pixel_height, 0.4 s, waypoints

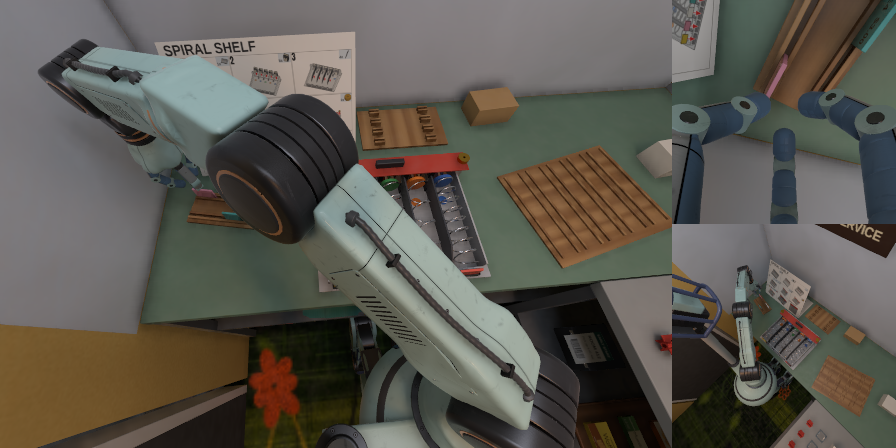R -328 494 343, 3 100 5, -15 5 -99, 24, tips 0 -20 146, 17 10 146, -17 10 147. Base. Camera 602, 0 90 43, 100 0 0

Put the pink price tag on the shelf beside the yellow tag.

R186184081501496501500i500500500m500500500 B500500500
